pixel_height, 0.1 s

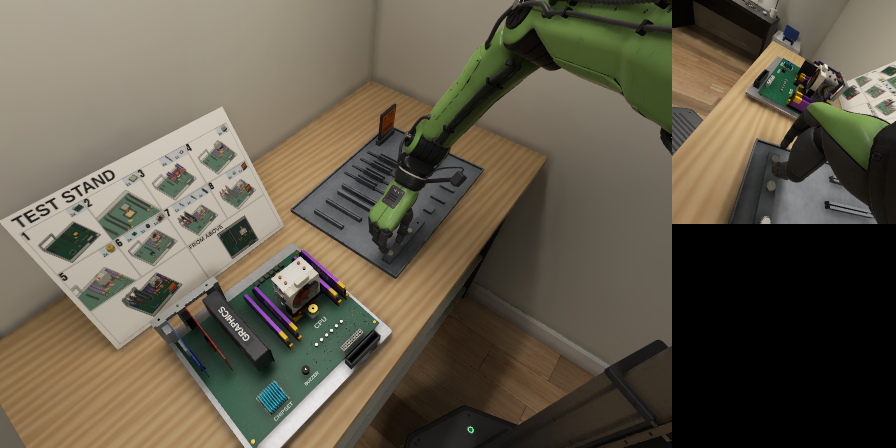R 116 675 489, 8 99 -7, -77 2 -64, 14, tips 15 26 124, 16 67 125, 7 43 75, -10 40 66. Base. Camera 730, 0 78 63, 100 0 0

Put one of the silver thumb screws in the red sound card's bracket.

R390244052501501501500t500500500i500500500m500500500r500500500 B500500500
